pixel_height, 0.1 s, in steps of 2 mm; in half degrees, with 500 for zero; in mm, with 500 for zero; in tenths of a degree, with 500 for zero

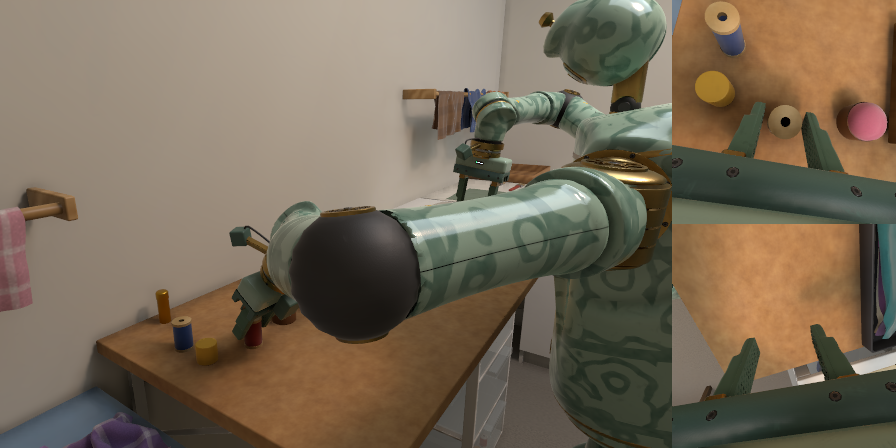R 311 235 988, -11 99 8, -79 -14 60, 55. L -138 342 644, -46 82 35, 61 0 79, 40. Base. Camera 1238, 0 26 96, 100 1 0

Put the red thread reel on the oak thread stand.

R472206501500500500500 L251324448500501500500 B500500500
